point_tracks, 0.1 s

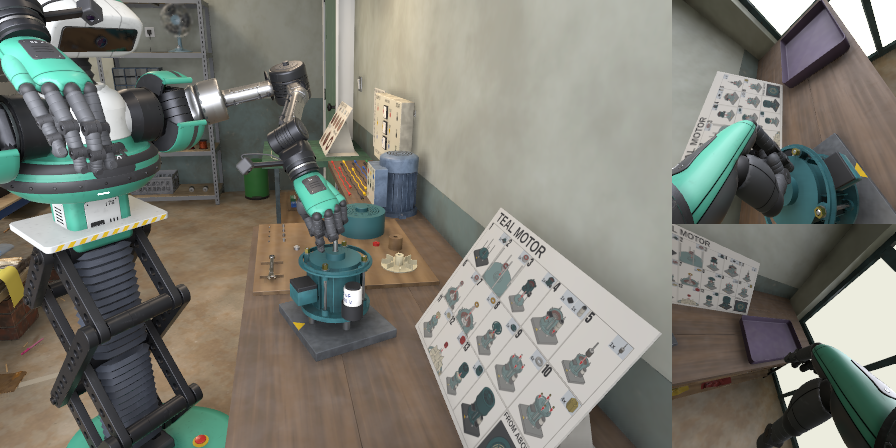R -313 -85 555, 0 94 35, 80 21 -56, 96, tips 15 -12 123, 21 106 124, 4 106 125, -13 107 122, -28 104 102. L -27 42 871, 15 89 43, -48 -32 82, 0, tips 22 -44 80, 18 -47 124, 6 -44 74, -10 -40 66, -22 -38 59. Base. Camera 539, 0 -94 -35
0: (58.8, 48.0, 0.513)
1: (57.7, 147.4, 0.588)
2: (103.6, 159.5, 0.522)
3: (0.015, -0.012, 0.123)
4: (0.021, 0.106, 0.124)
5: (0.004, 0.106, 0.125)
6: (-0.013, 0.107, 0.122)
7: (-0.028, 0.104, 0.102)
10: (310.1, 187.2, 0.819)
11: (318.7, 243.1, 0.879)
12: (323.3, 246.8, 0.862)
13: (0.022, -0.044, 0.080)
14: (0.018, -0.047, 0.124)
15: (0.006, -0.044, 0.074)
16: (-0.010, -0.040, 0.066)
17: (-0.022, -0.038, 0.059)
base: (0.000, 0.000, 0.000)

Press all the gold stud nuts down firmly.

0: (58.8, 48.0, 0.513)
1: (57.7, 147.4, 0.588)
2: (103.6, 159.5, 0.523)
10: (311.7, 193.6, 0.822)
11: (320.6, 249.0, 0.881)
12: (325.1, 252.8, 0.864)
13: (0.021, -0.044, 0.081)
14: (0.018, -0.048, 0.124)
15: (0.006, -0.044, 0.075)
